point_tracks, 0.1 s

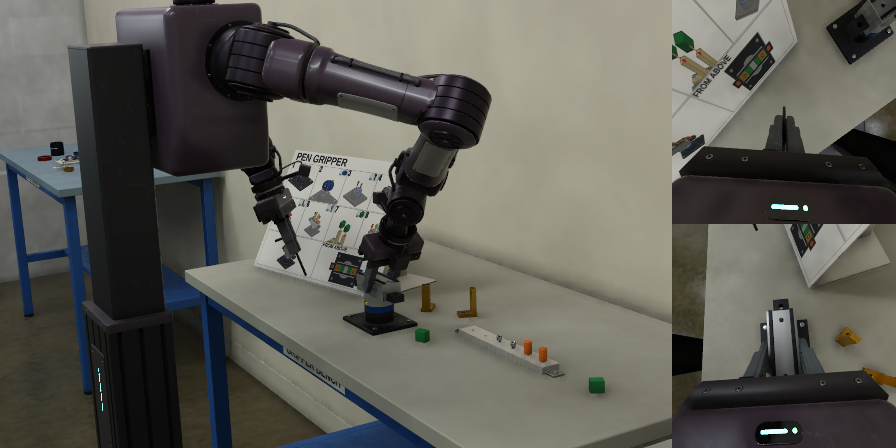R 83 113 1929, -21 73 65, 88 -14 45, 40. L -90 50 2124, 38 92 12, -22 22 -95, 5. Base. Camera 621, -5 -97 -22
0: (393.5, 237.1, 1.851)
1: (364.5, 284.6, 1.916)
2: (391.3, 279.3, 1.942)
10: (270.9, 194.4, 2.109)
11: (291.1, 248.0, 2.112)
12: (294.2, 245.2, 2.136)
base: (0.000, 0.000, 0.000)

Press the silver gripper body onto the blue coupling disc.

0: (393.4, 236.1, 1.850)
1: (373.3, 281.9, 1.924)
2: (382.3, 280.1, 1.933)
10: (270.7, 194.2, 2.109)
11: (291.3, 247.5, 2.114)
12: (293.8, 245.3, 2.133)
